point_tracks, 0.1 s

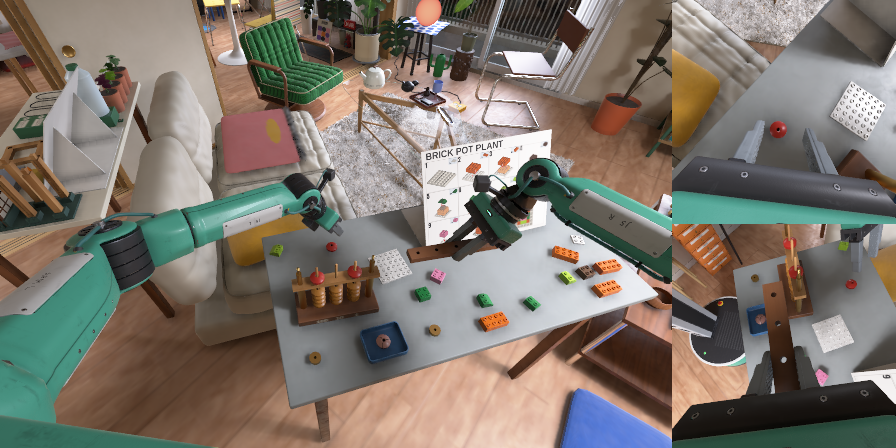R 255 53 704, -57 64 52, -19 -72 67, 27. L -13 6 922, 32 36 87, 72 50 -48, 51. Base. Head 7 47. Camera 1550, 0 -68 -74
0: (500.9, 211.3, 0.642)
1: (459.2, 256.7, 0.689)
2: (449.6, 239.7, 0.720)
10: (313.9, 208.0, 0.817)
11: (339.5, 231.7, 0.905)
12: (321.3, 218.8, 0.939)
base: (0.000, 0.000, 0.000)
head: (0.122, 0.822)

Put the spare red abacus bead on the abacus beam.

0: (501.0, 211.2, 0.642)
1: (456.4, 251.6, 0.698)
2: (452.3, 244.4, 0.711)
10: (313.9, 216.9, 0.847)
11: (338.5, 238.4, 0.936)
12: (320.4, 225.9, 0.969)
head: (0.119, 0.823)
